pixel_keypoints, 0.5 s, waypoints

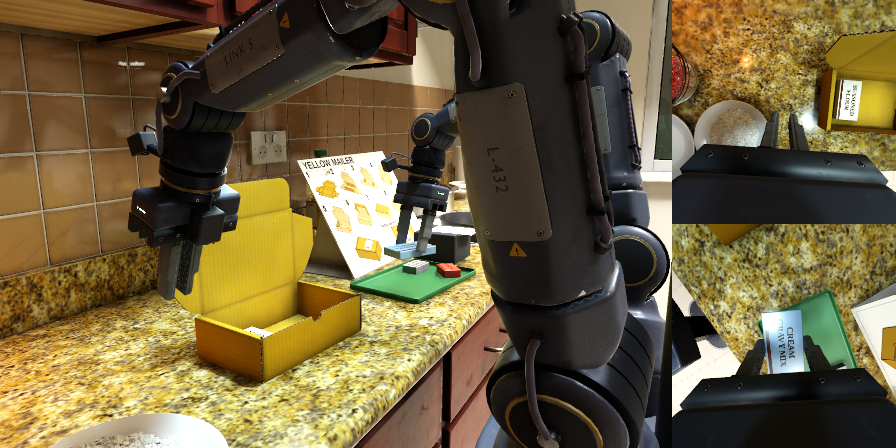R 151 39 1039, -19 98 6, -51 -15 85, 54. L -188 71 609, -25 89 39, 63 -16 76, 13. Base. Camera 341, -2 -98 -19

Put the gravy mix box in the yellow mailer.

R561439420546537435545526439 L354450500 B500500500
